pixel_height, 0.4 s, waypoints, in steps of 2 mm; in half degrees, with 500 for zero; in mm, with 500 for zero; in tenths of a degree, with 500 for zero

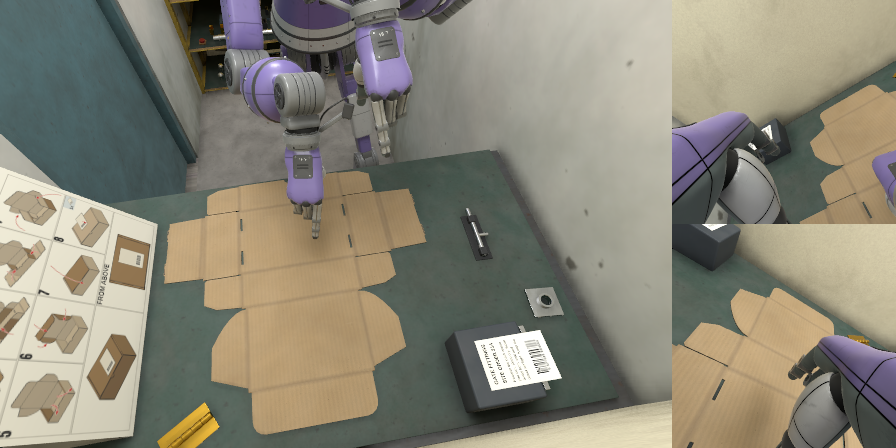R -57 597 411, 0 100 10, -1 10 -100, 72, tips 15 -12 123, 16 106 124, 6 44 75, -10 40 66. L 47 400 433, 0 100 0, -28 0 96, 72, tips 15 12 123, 16 -106 124, 6 -44 74, -10 -40 66. Base. Camera 1557, -2 85 53, 100 3 0

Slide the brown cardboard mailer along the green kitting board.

R315207480500501499499t500500500i500500500m500500500r500500500 L372122579500500500501t500500500i500500500m500500501r500500501 B499438494
